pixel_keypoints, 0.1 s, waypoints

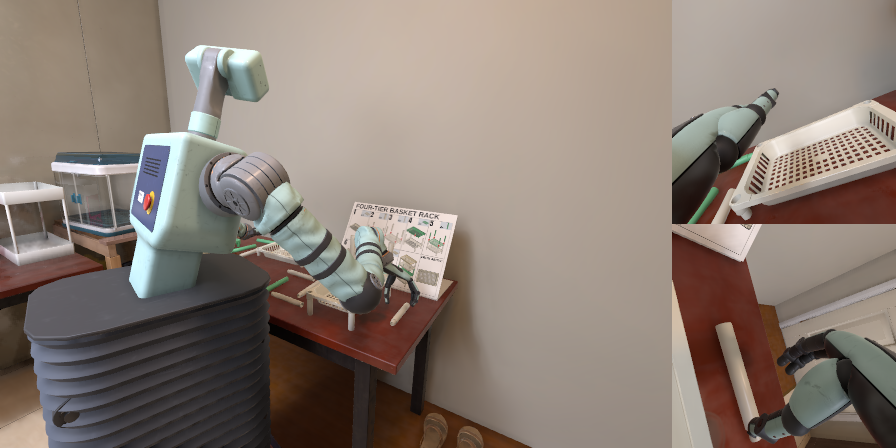R 187 226 951, -4 100 -2, 99 4 -10, 58, tips 13 4 105, 20 74 106, 6 75 106. L -277 85 1366, 48 76 44, -25 60 -76, 24, tips 47 -87 62, 22 -118 84, 3 -129 86. Base. Camera 1109, 2 -97 -24

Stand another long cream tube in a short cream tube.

R564557502550617502574620503t500504500i500496500m500495500 L417496501431534500436524500t501500500i500498497m500500500 B501500500
